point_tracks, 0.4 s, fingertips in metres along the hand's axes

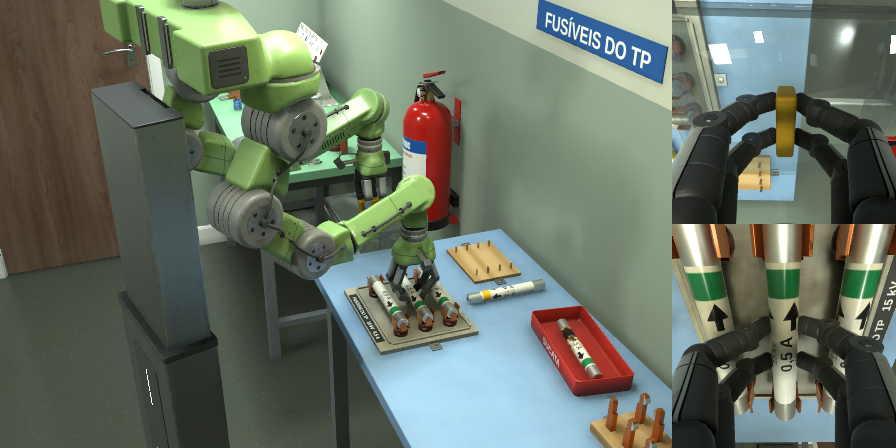R 172 155 1800, 2 87 50, -95 17 -25, 17, tips 19 -16 145, 18 17 146, -18 17 145, -18 -17 145. L 86 -49 1973, 3 89 46, -29 -43 85, 8, tips 18 13 145, 18 -11 145, -18 -11 145, -18 14 145. Base. Camera 1029, -3 -89 -46
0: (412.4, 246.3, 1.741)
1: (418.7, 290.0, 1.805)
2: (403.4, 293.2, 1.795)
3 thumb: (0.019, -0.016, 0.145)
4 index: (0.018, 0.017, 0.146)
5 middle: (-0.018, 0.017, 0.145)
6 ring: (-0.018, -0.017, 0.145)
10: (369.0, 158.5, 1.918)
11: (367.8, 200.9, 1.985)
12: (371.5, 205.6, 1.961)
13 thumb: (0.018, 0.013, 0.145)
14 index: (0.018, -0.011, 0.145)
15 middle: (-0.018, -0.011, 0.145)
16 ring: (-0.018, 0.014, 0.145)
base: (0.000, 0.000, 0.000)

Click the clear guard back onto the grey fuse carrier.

0: (411.2, 247.9, 1.749)
1: (415.6, 293.0, 1.807)
2: (406.5, 294.9, 1.802)
3 thumb: (0.019, 0.023, 0.119)
4 index: (0.018, -0.035, 0.101)
5 middle: (-0.018, -0.034, 0.103)
6 ring: (-0.018, 0.034, 0.104)
10: (369.0, 158.1, 1.917)
11: (368.2, 201.2, 1.981)
12: (370.9, 204.5, 1.964)
13 thumb: (0.018, -0.027, 0.116)
14 index: (0.018, 0.040, 0.097)
15 middle: (-0.018, 0.040, 0.097)
16 ring: (-0.018, -0.038, 0.099)
